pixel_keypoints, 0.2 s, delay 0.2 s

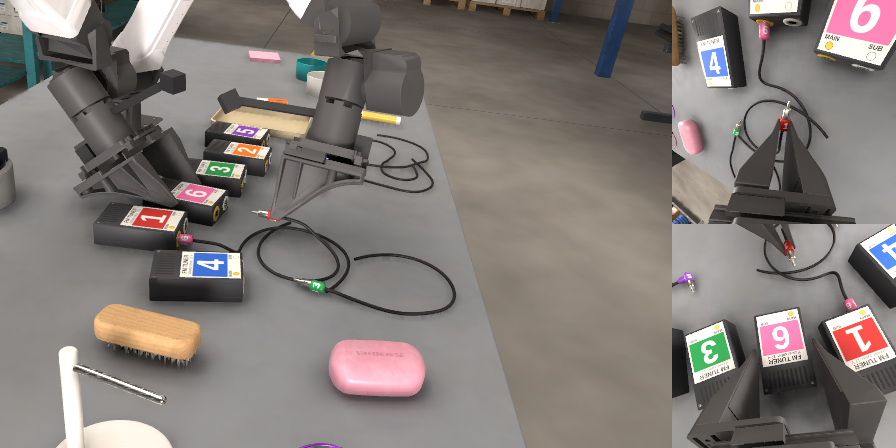R -200 -46 840, 52 82 23, -21 39 -90, 69. L -72 -17 795, -24 97 2, 5 -1 100, 10. Camera 393, 12 -88 -45

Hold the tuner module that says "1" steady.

R283300467356404476326441469 L432339480414483480411484486
